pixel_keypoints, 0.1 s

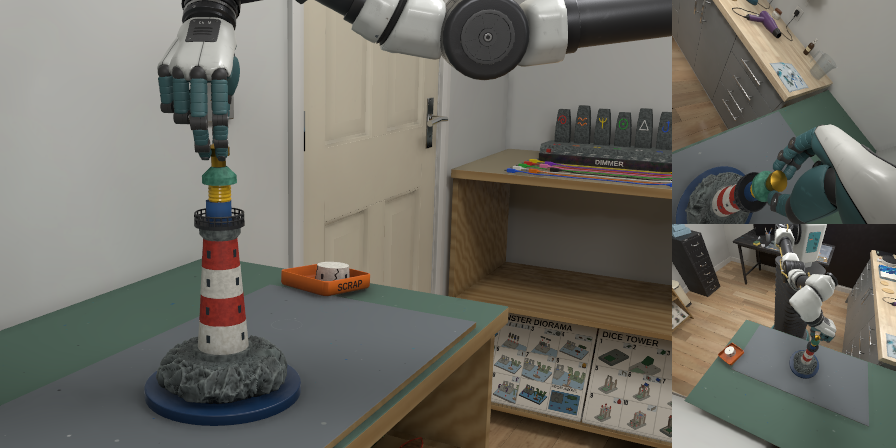R -131 -86 917, -1 97 23, -5 23 -97, 20, tips 15 29 125, 24 64 126, 6 63 125, -10 40 66, -21 39 59. Base. Camera 1268, 1 -97 -22

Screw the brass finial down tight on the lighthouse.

R378212500387378497374383503t500499499i500501500m500495500r500500499l501500499 B500500500
